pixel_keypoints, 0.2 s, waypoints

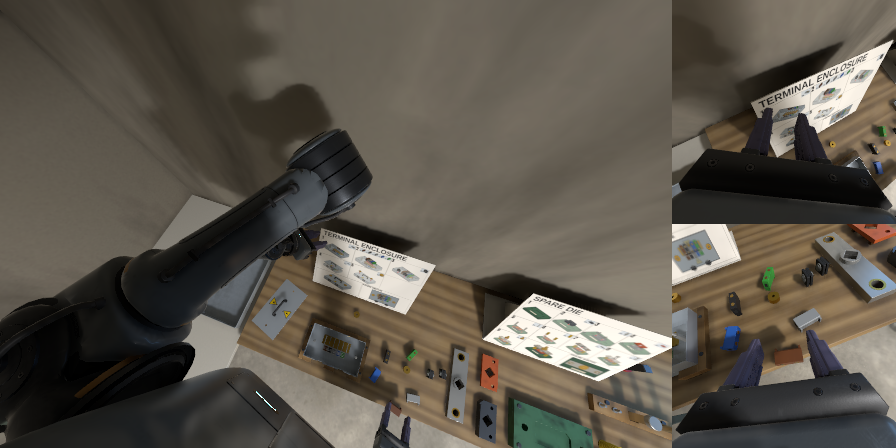R 207 643 755, 42 -33 85, 84 49 -23, 60. L -55 51 729, 55 -1 83, 56 74 -36, 32. Base. Camera 1018, 0 -43 -90

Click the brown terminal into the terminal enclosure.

R552844508549769507571794507 L456526500486531500478513500 B500500500
